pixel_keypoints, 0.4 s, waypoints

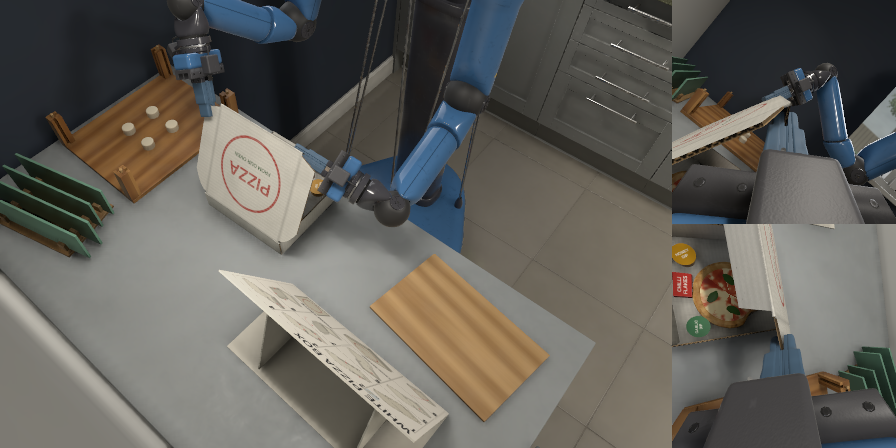R -277 -246 1231, 12 93 34, -56 35 -75, 2. L -75 -148 1158, -85 -52 -2, 53 -85 -6, 2. Base. Camera 1109, -1 -56 -83

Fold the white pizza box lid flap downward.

R360244499375328497369331501 L510443502464390504460400502 B500500500
